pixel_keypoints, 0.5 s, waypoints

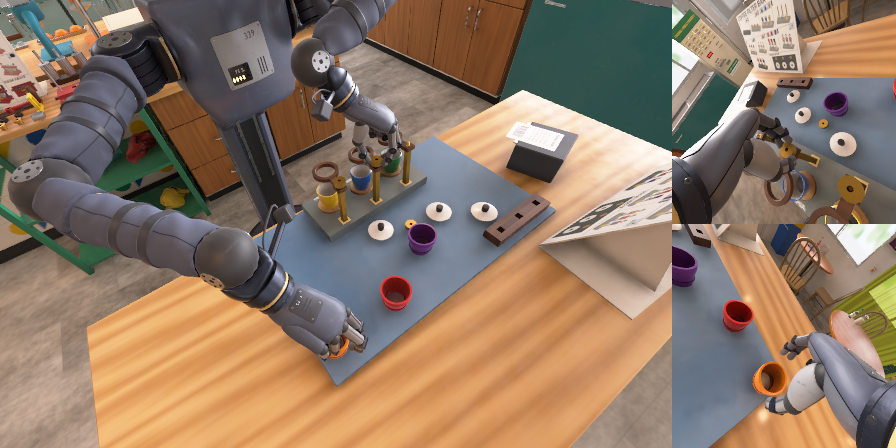R -10 174 500, 10 62 78, 92 23 -31, 71, tips 15 4 124, 24 90 126, 6 90 125, -10 41 66, -21 39 60. L 84 -137 641, 10 62 78, -99 3 11, 18, tips 16 -30 124, 24 -63 125, 6 -62 125, -10 -41 58, -22 -41 53. Base. Camera 589, -10 -62 -78

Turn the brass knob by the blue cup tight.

R483611500469645498517671501t500500500i500500500m500500500r500500500l500500500 L540321500536395508542404493t500487497i499506498m499506497r500499499l500499499 B500500500
